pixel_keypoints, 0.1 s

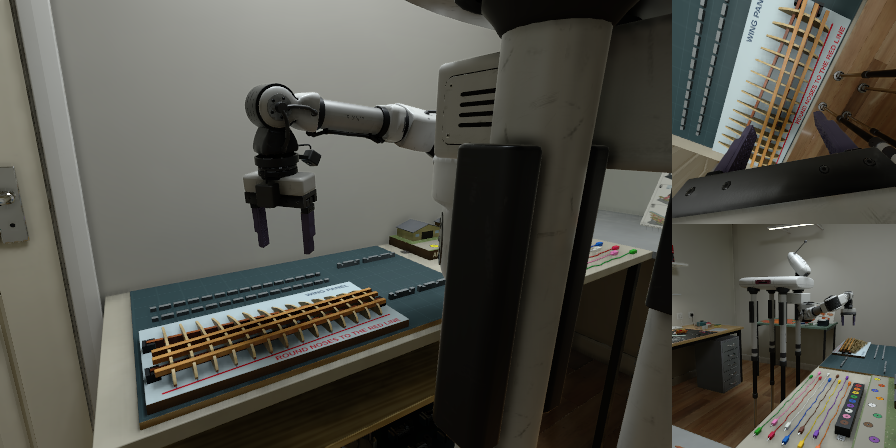R -87 32 623, 5 94 35, 91 10 -40, 80. Base. Camera 388, 0 -97 -24

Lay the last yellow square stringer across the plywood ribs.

R445424503419527465477527528 B500500500
